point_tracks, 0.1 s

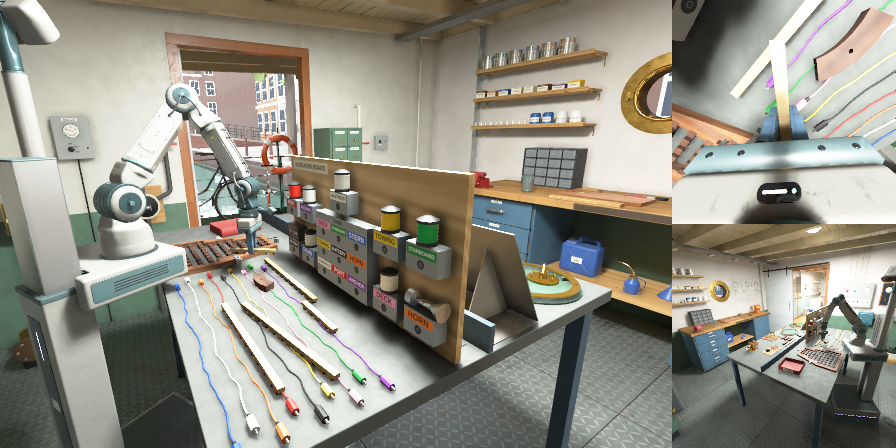R -304 91 1254, 2 97 25, -14 25 -96, 15. Base. Camera 1348, -2 -97 -25
0: (248.7, 215.8, 1.224)
1: (253.1, 246.4, 1.271)
2: (249.4, 249.5, 1.237)
base: (0.000, 0.000, 0.000)

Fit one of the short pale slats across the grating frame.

0: (247.3, 215.1, 1.236)
1: (250.9, 246.0, 1.276)
2: (248.9, 247.8, 1.257)
